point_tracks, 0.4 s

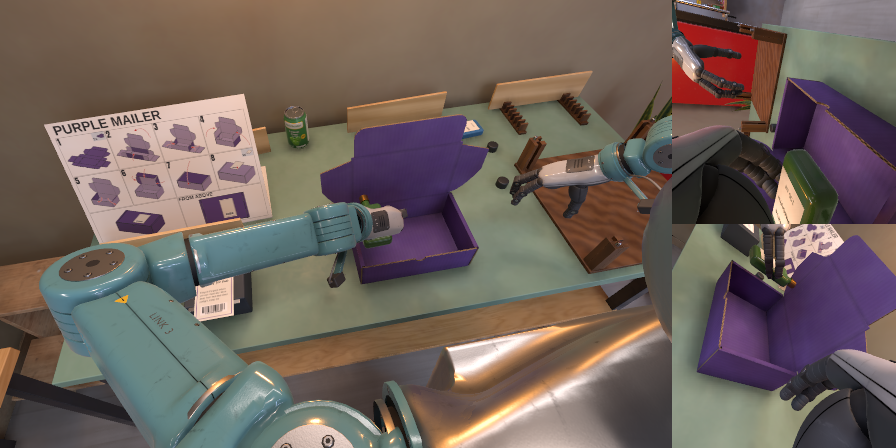R 416 -38 708, 7 52 85, -91 -32 28, 83, tips 15 -3 125, 21 95 126, 4 96 125. L 76 0 711, -10 -2 99, -98 18 -10, 53, tips 15 -13 124, 21 -80 125, 4 -80 125. Base. Camera 1517, -4 -59 -81
0: (570.4, 164.7, 0.607)
1: (568.9, 212.2, 0.694)
2: (514.1, 196.6, 0.723)
3: (0.015, -0.003, 0.125)
4: (0.021, 0.095, 0.126)
5: (0.004, 0.096, 0.125)
10: (387.3, 224.1, 0.592)
11: (355.1, 226.3, 0.708)
12: (389.8, 219.7, 0.715)
13: (0.015, -0.013, 0.124)
14: (0.021, -0.080, 0.125)
15: (0.004, -0.080, 0.125)
base: (0.000, 0.000, 0.000)

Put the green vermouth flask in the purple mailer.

0: (570.5, 164.7, 0.607)
1: (569.0, 212.3, 0.694)
2: (514.2, 196.6, 0.723)
4: (0.021, 0.095, 0.125)
10: (405.4, 238.5, 0.645)
11: (377.1, 237.1, 0.763)
12: (402.9, 232.9, 0.767)
13: (0.016, -0.033, 0.121)
14: (0.020, -0.066, 0.123)
15: (0.004, -0.073, 0.124)
